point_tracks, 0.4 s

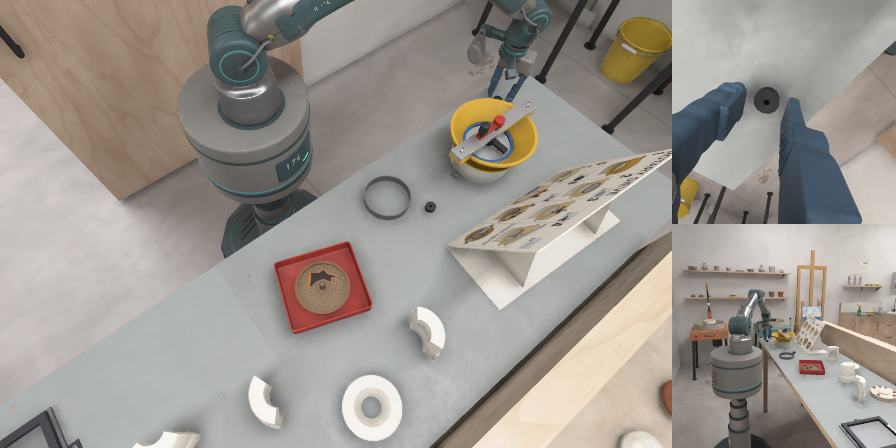R 463 -388 1187, 0 45 90, -88 -43 21, 38. Base. Camera 928, 0 -45 -90
0: (509.0, 57.0, 1.079)
1: (502.7, 93.9, 1.181)
2: (483.8, 86.8, 1.193)
base: (0.000, 0.000, 0.000)

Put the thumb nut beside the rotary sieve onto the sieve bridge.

0: (507.5, 64.7, 1.100)
1: (501.5, 100.3, 1.201)
2: (482.9, 93.3, 1.214)
